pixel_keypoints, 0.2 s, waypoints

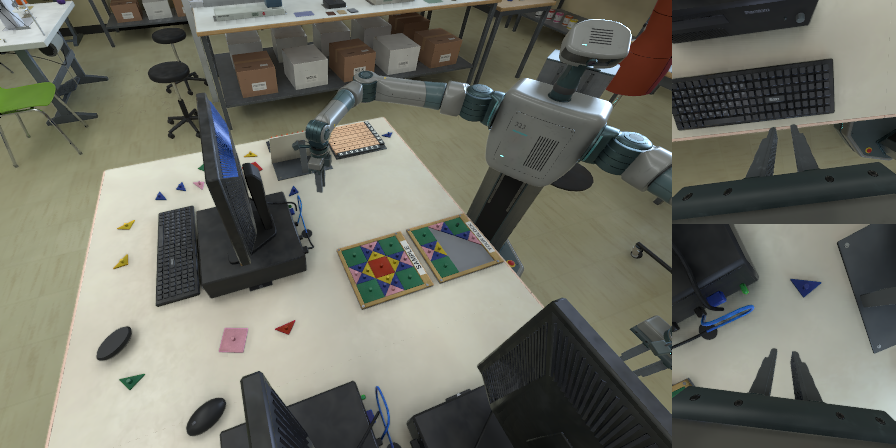R -62 -155 1276, 1 65 76, 26 -73 63, 26. L 737 366 783, 0 65 76, -36 -71 61, 26. Base. Camera 959, 0 -65 -76

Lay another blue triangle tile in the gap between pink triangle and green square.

R468402521469442520473432519 L824688500778699500795726500 B500500500
